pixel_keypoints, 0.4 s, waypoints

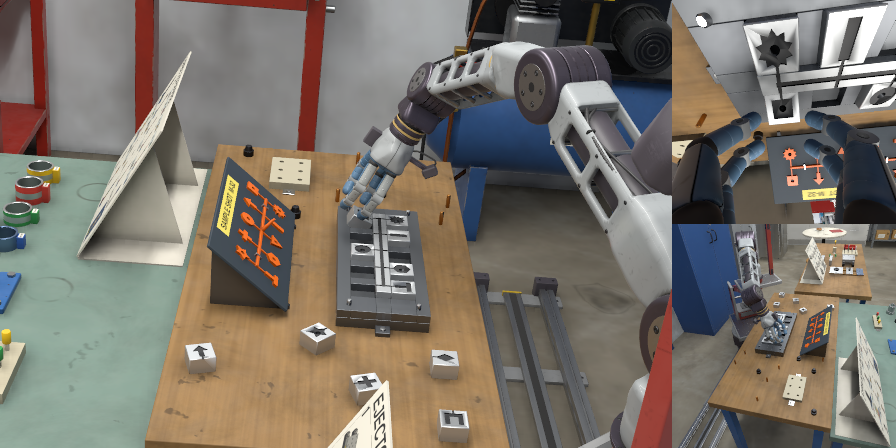R 37 -43 2028, -54 75 39, -8 42 -91, 48, tips 19 -32 146, 18 32 146, -18 31 146, -18 -31 146. Base. Camera 967, 8 -88 -46

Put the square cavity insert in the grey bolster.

R554399505520465506516487503t500500500i500500500m500500500r500500500 B500500500
